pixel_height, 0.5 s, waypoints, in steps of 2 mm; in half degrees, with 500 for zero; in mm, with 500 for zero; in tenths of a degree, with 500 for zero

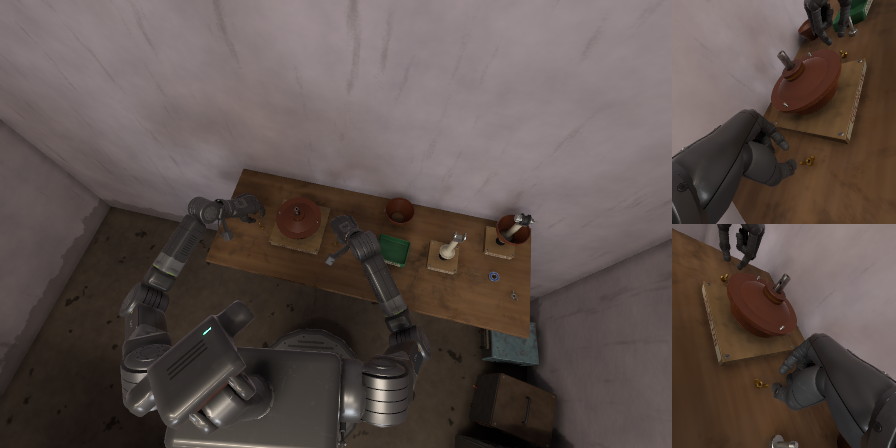R -1 1108 465, -5 99 13, -50 -13 86, 6, tips 16 32 124, 15 62 125, 7 44 73, -10 40 65, -22 39 59. L -283 1108 535, 10 99 9, -83 13 -53, 8, tips 15 -31 124, 15 -62 126, 7 -44 72, -10 -40 65, -21 -39 59. Base. Camera 1988, -1 91 42, 100 1 0

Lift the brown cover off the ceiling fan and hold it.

R339221491511497510501t500500500i500500500m500500500r500500501l500500500 L249201491505503486498t500499500i500500500m500501502r500500501l500500501 B500500500
